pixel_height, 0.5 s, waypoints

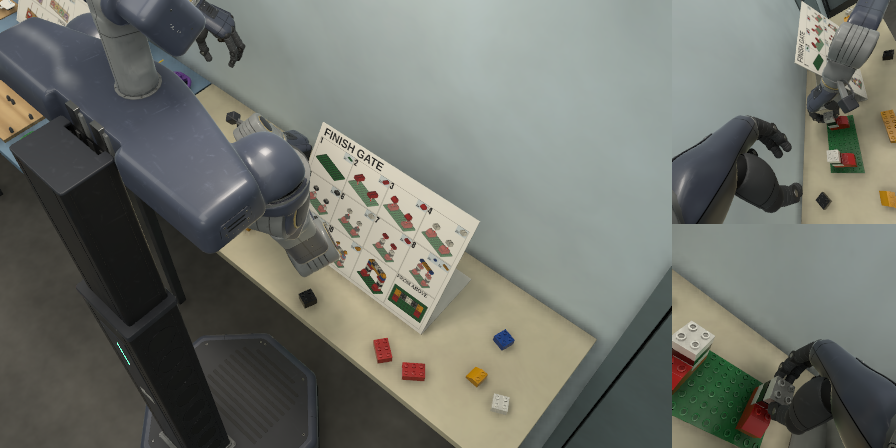R -120 1244 1118, 0 100 0, 65 0 76, 26, tips 15 25 124, 24 66 126, 7 66 125, -10 42 56, -22 42 51. L -274 1016 1246, 0 100 0, -97 0 22, 42, tips 15 -18 125, 24 -75 125, 6 -75 125, -10 -41 66, -21 -39 59. Base. Camera 1328, 0 80 60, 100 1 0

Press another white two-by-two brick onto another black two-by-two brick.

R289165079501500499485t503530489i498483495m499484494r500500500l501500500 L220057311500500500501t500500500i500500500m500499500r500500499l501500499 B500500500
